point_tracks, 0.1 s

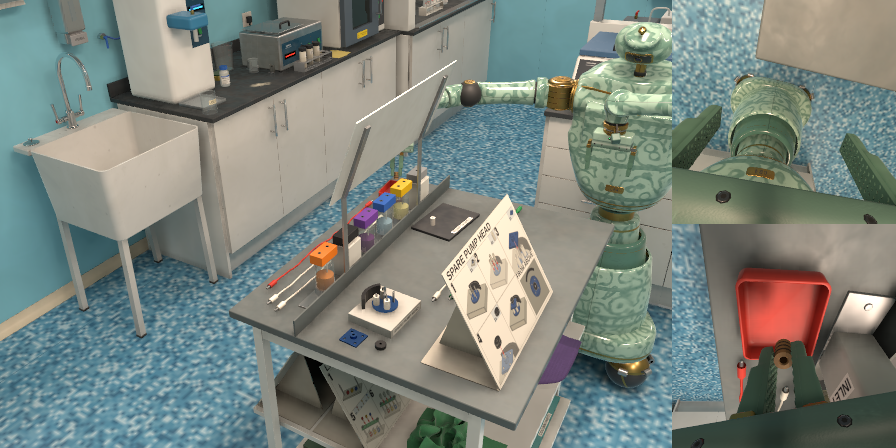R 210 -178 2211, -2 98 18, 98 6 -18, 15. L 846 -173 1977, 4 87 49, -84 -24 49, 110. Base. Camera 1030, -4 -87 -49
0: (396.8, 137.1, 2.189)
1: (390.4, 171.6, 2.214)
2: (400.4, 172.0, 2.208)
10: (613.3, 131.2, 1.917)
11: (585.1, 163.5, 2.008)
12: (628.9, 171.5, 1.945)
base: (0.000, 0.000, 0.000)

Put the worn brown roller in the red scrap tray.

0: (396.6, 139.6, 2.195)
1: (390.9, 174.1, 2.219)
2: (399.5, 174.4, 2.214)
